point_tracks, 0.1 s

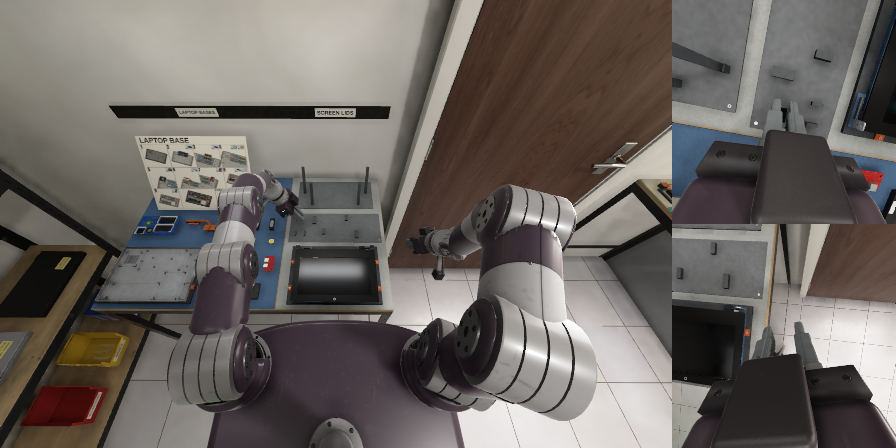R 259 60 817, -14 6 99, 97 -21 15, 30. L -146 -30 999, 43 50 75, 4 82 -57, 11. Base. Head 0 55. Camera 844, 0 -57 -82
0: (433.3, 241.8, 0.698)
1: (406.9, 243.0, 0.813)
2: (420.8, 239.6, 0.821)
10: (280.9, 198.2, 0.909)
11: (298.5, 218.5, 0.990)
12: (298.8, 212.5, 1.007)
base: (0.000, 0.000, 0.000)
head: (-0.001, 0.959)

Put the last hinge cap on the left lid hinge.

10: (280.8, 196.8, 0.877)
11: (298.9, 217.9, 0.959)
12: (299.3, 212.0, 0.975)
